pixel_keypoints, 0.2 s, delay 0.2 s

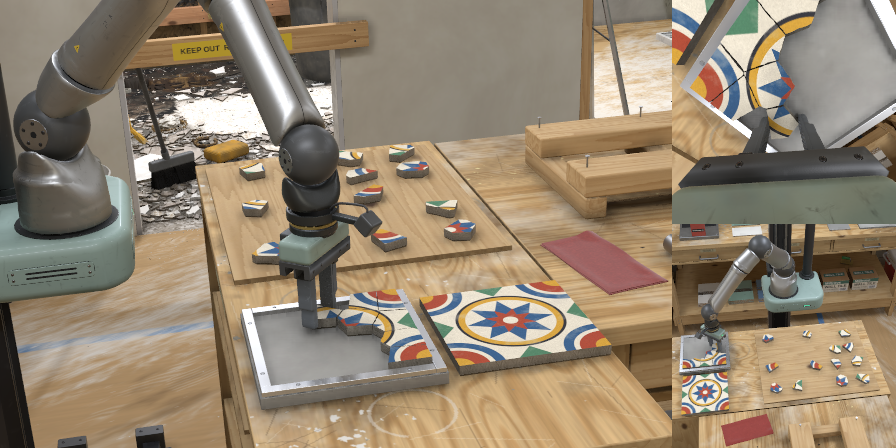R -23 118 1516, 5 92 38, -48 36 -80, 41. Base. Camera 723, -5 -92 -38

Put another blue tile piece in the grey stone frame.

R477506500495610504468645496 B500500500
